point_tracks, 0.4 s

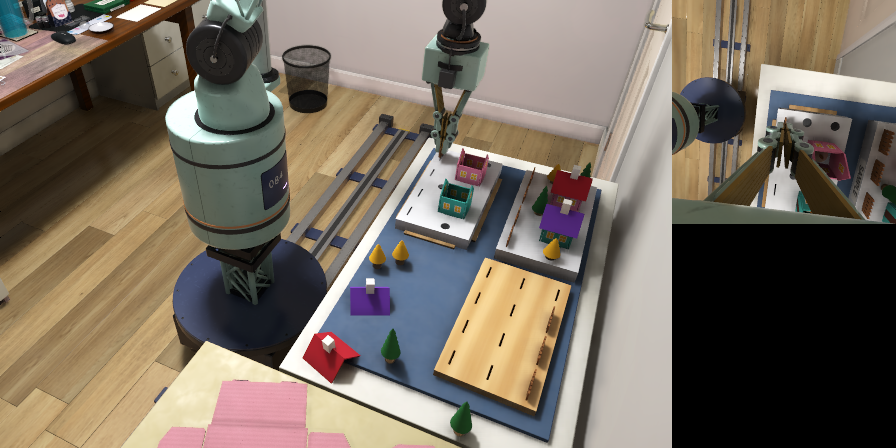R 254 -193 1362, 0 75 66, 90 28 -32, 1. Camera 1629, 0 -75 -66
0: (449.2, 95.6, 1.283)
1: (438.3, 140.2, 1.365)
2: (446.7, 142.3, 1.358)

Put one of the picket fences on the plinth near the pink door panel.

0: (449.1, 99.0, 1.288)
1: (438.4, 143.3, 1.370)
2: (446.5, 145.3, 1.364)
